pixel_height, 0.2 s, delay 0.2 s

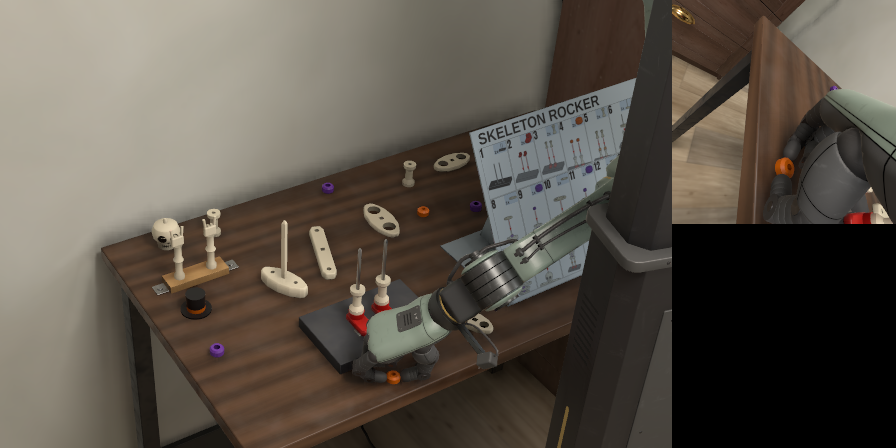R 128 1217 1242, -2 97 25, -100 0 -7, 9, tips 22 35 129, 24 74 130, 8 52 90, -13 48 80. Base. Camera 1216, 2 60 80, 100 -3 0

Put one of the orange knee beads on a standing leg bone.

R392378000500500500496t500503499i500497499m500499496r500500497 B500500500
